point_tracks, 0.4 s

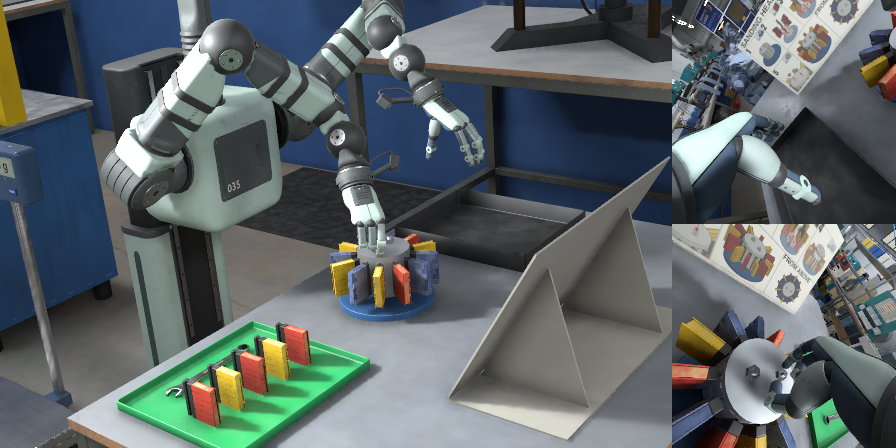R 69 48 1709, 10 92 37, 21 34 -92, 12, tips 14 22 91, 14 57 92, 5 36 62, -9 34 56. L 220 -125 1885, 10 92 38, -76 -17 62, 81, tips 13 10 103, 18 -89 104, 3 -89 105, -11 -90 102. Base. Camera 784, -9 -92 -37
0: (368.3, 185.9, 1.665)
1: (372.4, 247.5, 1.723)
2: (376.9, 254.3, 1.694)
3: (0.014, 0.022, 0.091)
4: (0.014, 0.057, 0.092)
5: (0.005, 0.036, 0.062)
6: (-0.009, 0.034, 0.056)
10: (446.4, 96.4, 1.840)
11: (428.5, 153.9, 1.916)
12: (472.5, 160.7, 1.854)
13: (0.013, 0.010, 0.103)
14: (0.018, -0.089, 0.104)
15: (0.003, -0.089, 0.105)
16: (-0.011, -0.090, 0.102)
base: (0.000, 0.000, 0.000)

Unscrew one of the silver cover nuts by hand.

0: (368.6, 185.7, 1.664)
1: (371.7, 248.2, 1.720)
2: (377.6, 253.3, 1.697)
3: (0.014, 0.027, 0.091)
4: (0.014, 0.056, 0.092)
5: (0.005, 0.037, 0.063)
10: (446.4, 96.4, 1.840)
11: (428.5, 154.0, 1.916)
12: (472.6, 160.8, 1.854)
